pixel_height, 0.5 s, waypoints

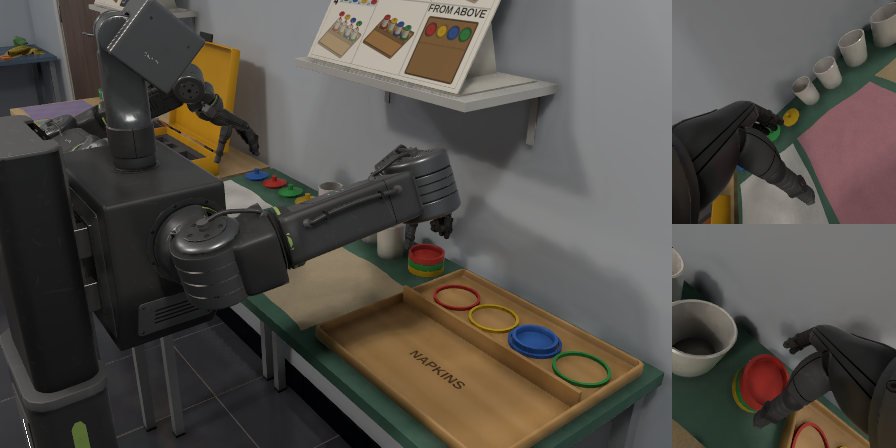R 186 573 1205, -1 100 0, 81 1 58, 81, tips 13 -11 103, 20 89 104, 5 90 105, -9 34 55, -18 33 50. L -231 463 1426, 0 100 0, -81 0 -58, 81, tips 13 10 103, 18 -89 104, 3 -90 105, -11 -90 102, -24 -88 86. Base. Camera 645, 0 41 91, 100 0 0

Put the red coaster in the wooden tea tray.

R426249045500499499499t500500500i500500500m500500500r500500499l500500500 L236154182 B500500500
